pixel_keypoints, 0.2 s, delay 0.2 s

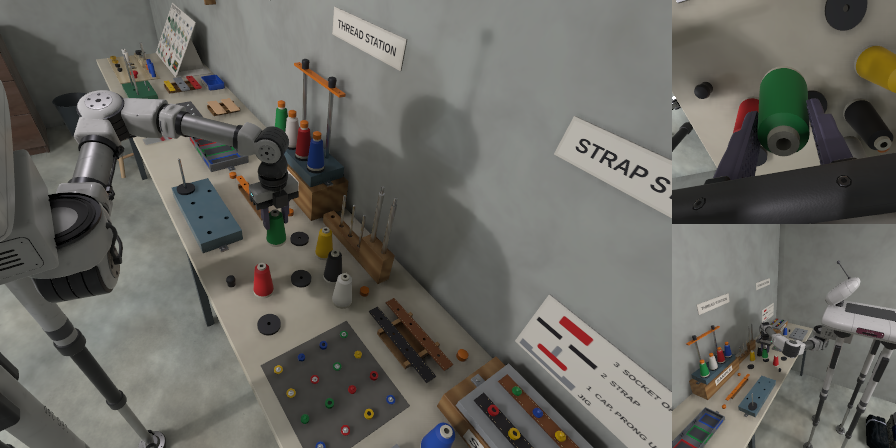R -157 -8 979, -7 75 66, 84 -31 44, 41. Base. Camera 830, 8 -74 -67

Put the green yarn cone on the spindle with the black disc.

R415395538409457537428449533 B500500500
